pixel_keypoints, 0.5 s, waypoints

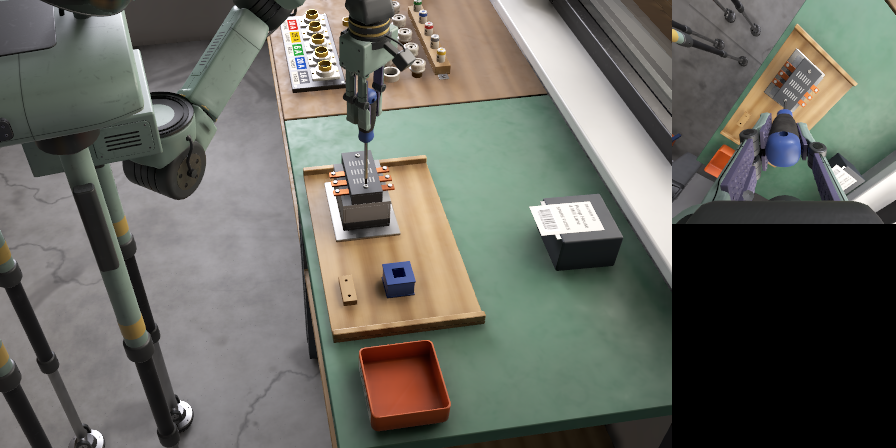R 52 -190 1261, 1 72 69, 68 -51 52, 31. Base. Camera 1012, -1 -72 -69

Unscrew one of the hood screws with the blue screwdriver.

R528233501516323517539332486
